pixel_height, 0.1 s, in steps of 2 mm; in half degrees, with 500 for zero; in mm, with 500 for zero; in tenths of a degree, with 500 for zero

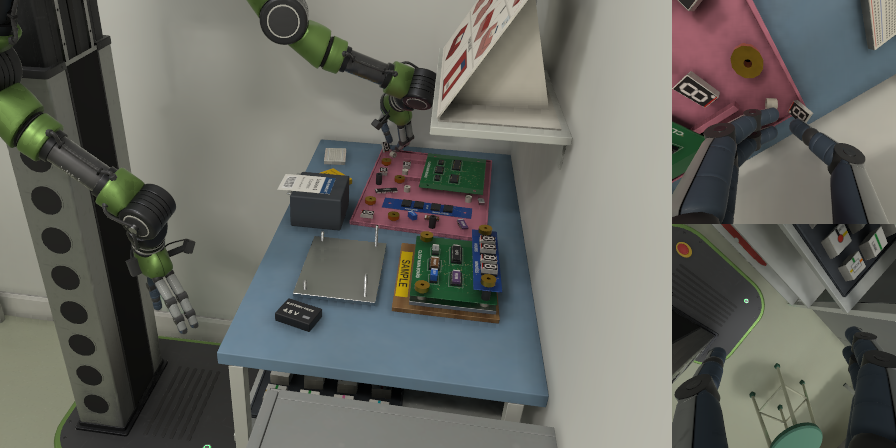R -307 781 973, 23 96 -17, 60 -28 -75, 126, tips 0 -75 146, 12 74 147, -12 74 147. L 161 659 1542, 3 92 39, -66 -27 70, 12, tips 0 15 146, 12 -14 147, -12 -14 147. Base. Camera 1503, 1 51 86, 100 -2 0

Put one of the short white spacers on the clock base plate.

R171312361500500500500i500500500m500500500 L393141421500500500501t500500500i500500500m500500500
